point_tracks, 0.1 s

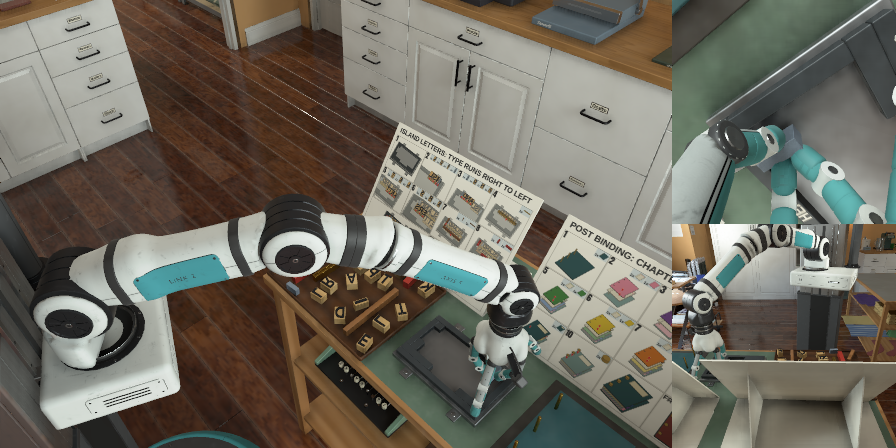R 319 297 1148, 4 73 68, -66 -49 57, 10, tips 0 -12 147, 100 -32 140, 8 11 148, -8 11 147, -100 -33 139. Base. Camera 1057, -5 -73 -68
0: (501.7, 334.1, 1.066)
1: (498.5, 374.1, 1.139)
2: (486.3, 364.7, 1.157)
3: (0.000, -0.012, 0.147)
4: (0.100, -0.032, 0.140)
5: (0.008, 0.011, 0.148)
6: (-0.008, 0.011, 0.147)
7: (-0.100, -0.033, 0.139)
base: (0.000, 0.000, 0.000)

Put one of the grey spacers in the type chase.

0: (501.6, 335.6, 1.070)
1: (496.6, 373.7, 1.146)
2: (488.5, 367.4, 1.157)
3: (0.000, -0.006, 0.144)
4: (0.100, -0.032, 0.139)
5: (0.007, 0.006, 0.145)
6: (-0.007, 0.006, 0.145)
7: (-0.099, -0.033, 0.139)
